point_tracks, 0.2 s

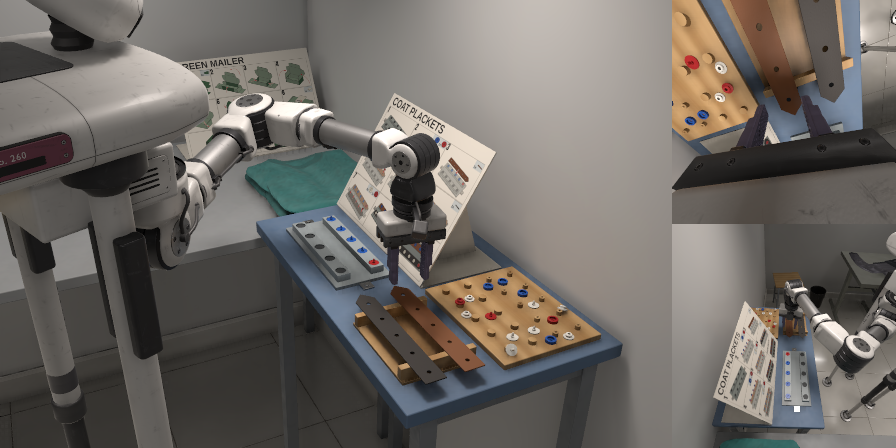R 130 89 1271, 1 89 46, -96 13 -24, 48. Camera 741, -1 -89 -46
0: (410.8, 212.3, 1.216)
1: (425.9, 270.1, 1.279)
2: (390.1, 275.8, 1.262)

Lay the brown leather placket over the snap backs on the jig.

0: (426.3, 226.8, 1.172)
1: (440.4, 285.3, 1.237)
2: (404.8, 292.9, 1.216)
